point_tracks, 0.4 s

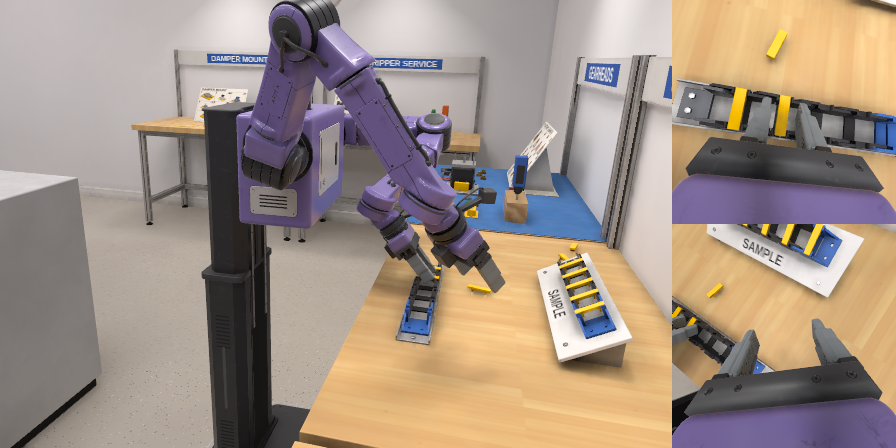R 265 93 979, 55 65 51, 45 28 -85, 75. L 221 118 1278, 60 79 8, -25 29 -92, 36. Base. Camera 537, 2 -95 -30
0: (450.0, 231.2, 0.918)
1: (462.1, 264.4, 1.020)
2: (497.3, 283.1, 0.939)
10: (397.4, 232.4, 1.268)
11: (426.0, 276.5, 1.252)
12: (428.1, 267.8, 1.303)
base: (0.000, 0.000, 0.000)

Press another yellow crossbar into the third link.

0: (449.9, 231.0, 0.918)
1: (462.0, 264.2, 1.020)
2: (497.2, 282.9, 0.940)
10: (398.0, 222.4, 1.261)
11: (426.8, 266.6, 1.245)
12: (428.9, 258.3, 1.297)
